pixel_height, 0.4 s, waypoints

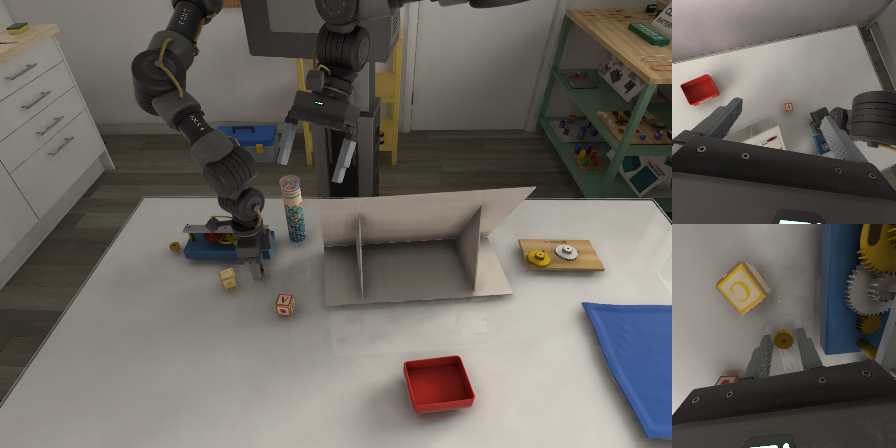R -225 739 710, 0 100 0, -4 0 100, 34. L -67 409 639, -32 81 -49, -83 0 55, 110. Base. Camera 758, -3 65 76, 100 5 0

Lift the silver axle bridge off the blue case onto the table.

R249250067500502500504 L309165349 B500500500
